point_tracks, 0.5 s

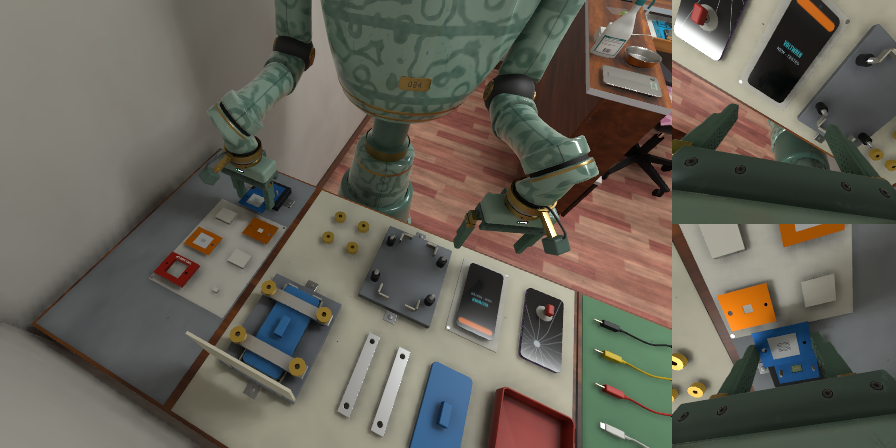R -183 -59 702, -5 59 81, -90 -38 22, 65. L 299 39 601, -5 57 82, -100 -8 0, 110. Base. Camera 602, 5 -58 -82
0: (244.8, 156.8, 0.605)
1: (270.6, 203.8, 0.692)
2: (239.1, 190.2, 0.711)
10: (521.9, 204.5, 0.503)
11: (455.0, 240.1, 0.600)
12: (521.4, 245.7, 0.601)
base: (0.000, 0.000, 0.000)

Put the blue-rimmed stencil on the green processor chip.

0: (248.1, 149.9, 0.618)
1: (272.7, 196.4, 0.706)
2: (242.7, 183.8, 0.724)
10: (521.8, 204.5, 0.503)
11: (455.0, 240.1, 0.600)
12: (521.3, 245.7, 0.601)
